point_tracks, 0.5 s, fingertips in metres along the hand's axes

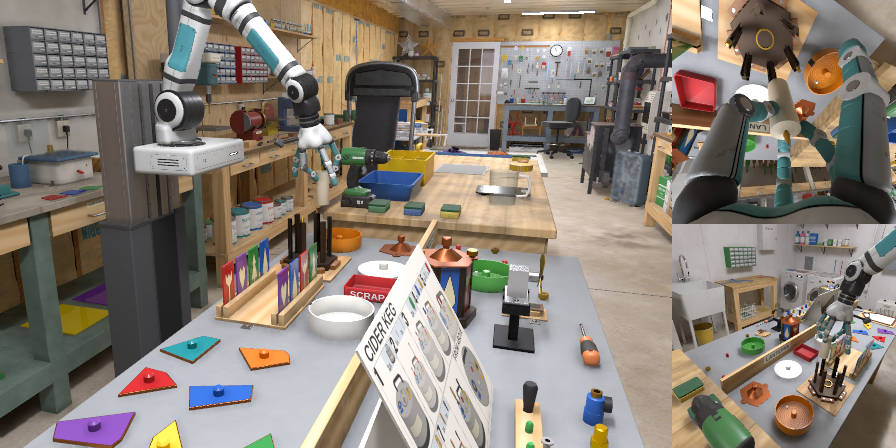R -42 -146 1604, 20 89 41, 73 -42 54, 34, tips 0 -23 146, 91 -30 145, 15 21 146, -15 22 146, -91 -30 145. Base. Camera 554, 1 -97 -26
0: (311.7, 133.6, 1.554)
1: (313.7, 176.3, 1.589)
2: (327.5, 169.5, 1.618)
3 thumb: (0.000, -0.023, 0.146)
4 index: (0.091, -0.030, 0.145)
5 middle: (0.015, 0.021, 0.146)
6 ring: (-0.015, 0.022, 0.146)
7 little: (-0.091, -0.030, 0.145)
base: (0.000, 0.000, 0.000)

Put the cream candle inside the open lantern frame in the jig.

0: (300.2, 157.3, 1.557)
1: (303.9, 198.4, 1.596)
2: (313.8, 193.3, 1.618)
3 thumb: (0.000, -0.015, 0.143)
4 index: (0.090, -0.030, 0.145)
5 middle: (0.012, 0.017, 0.144)
6 ring: (-0.011, 0.016, 0.144)
7 little: (-0.090, -0.030, 0.145)
